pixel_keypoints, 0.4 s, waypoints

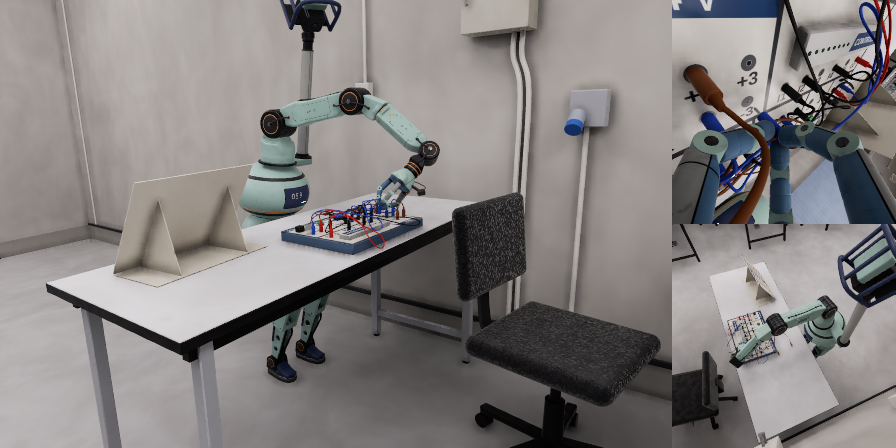R 158 -74 1703, -69 71 -14, -60 -67 -44, 5, tips 0 -18 147, 7 -1 142, -7 -1 142. Base. Camera 1174, -3 -97 -23

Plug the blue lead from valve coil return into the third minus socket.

R566435503547476503541465501t500501500i483496488m518497489
